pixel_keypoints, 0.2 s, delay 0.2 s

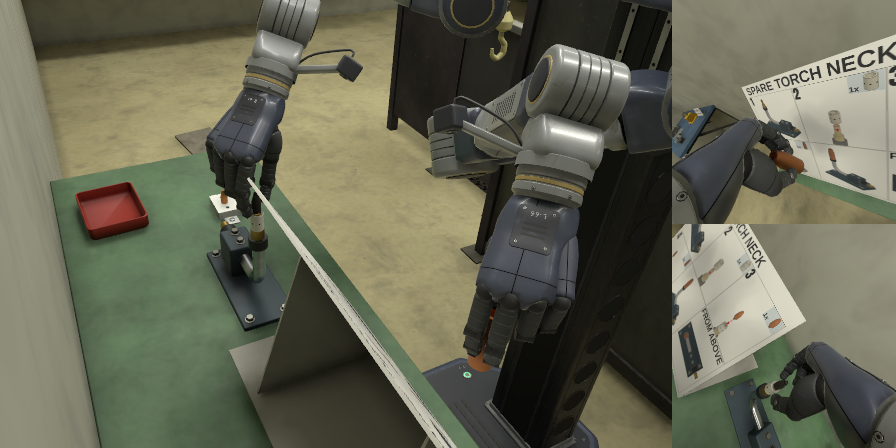R -105 -30 766, -4 81 58, -45 51 -74, 13, tips 15 27 125, 15 67 125, 6 44 73, -10 40 66, -22 39 59. L 144 106 553, -4 82 58, 40 -52 76, 17, tips 16 -30 124, 24 -62 126, 6 -61 126, -10 -43 56, -22 -42 51. Base. Camera 607, 4 -82 -58

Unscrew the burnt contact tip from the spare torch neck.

R414339499429462489408467510t500501500i500500500m500500501r500500500l500500501 L678512500652654490648676511t501485496i498510497m501505498r500500500l500500500 B500500500
